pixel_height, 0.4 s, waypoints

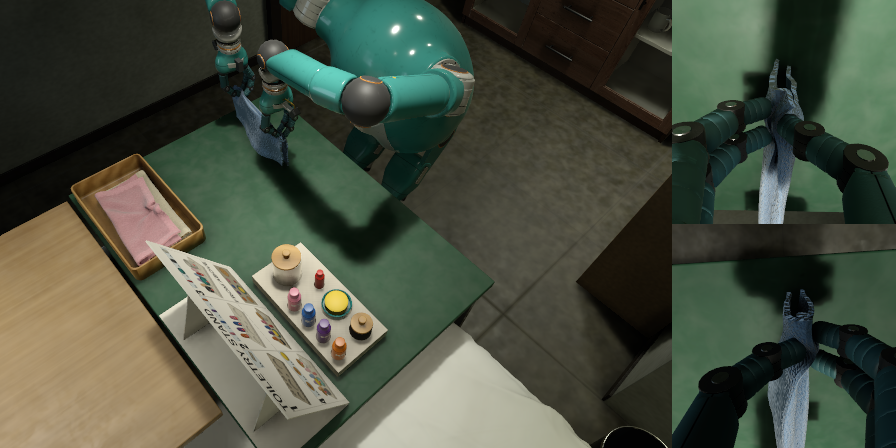R -232 945 1114, 0 100 0, 75 0 66, 2, tips 0 7 142, 12 26 146, -12 26 146. L -106 943 965, -1 100 0, -76 0 -65, 2, tips 0 3 144, 12 -16 146, -12 -16 146. Base. Camera 1057, 4 81 58, 100 -5 0

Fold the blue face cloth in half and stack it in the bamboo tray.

R229085150500500500498t500510493i500488497m500488497 L271124153500500500498t500484491i500515494m500515494
